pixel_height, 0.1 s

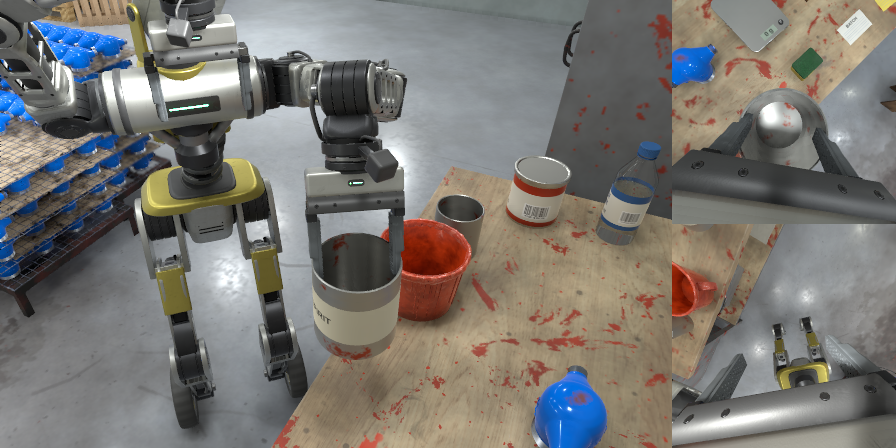R -193 329 710, 0 100 0, -95 0 -31, 110. L 25 426 467, 5 92 -40, -99 0 -12, 84. Camera 676, 0 61 79, 100 0 0

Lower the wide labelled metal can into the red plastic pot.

R205105347500500500500 L378238255500503500516
